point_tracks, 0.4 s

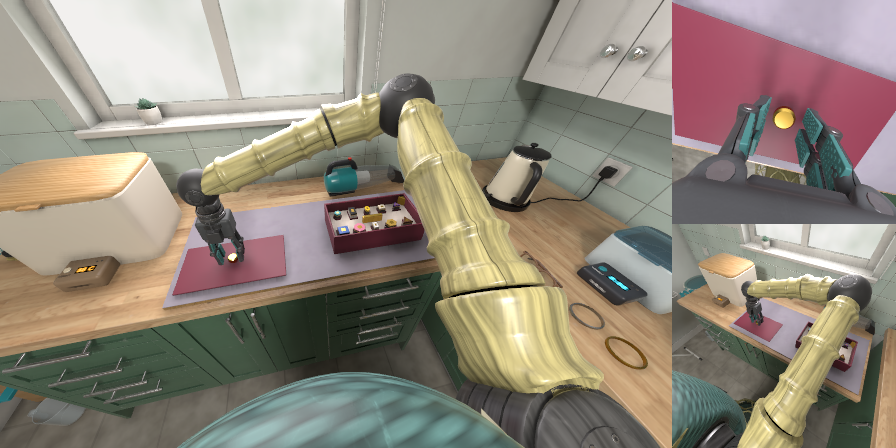R -314 88 678, 0 74 67, 98 -15 16, 45. Base. Head -20 42. Camera 583, 0 -74 -67
0: (215.5, 222.6, 0.597)
1: (218.3, 254.3, 0.673)
2: (241.1, 250.6, 0.683)
base: (0.000, 0.000, 0.000)
head: (-0.354, 0.736)

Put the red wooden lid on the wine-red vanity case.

0: (217.9, 227.2, 0.608)
1: (220.4, 257.9, 0.684)
2: (242.7, 254.2, 0.694)
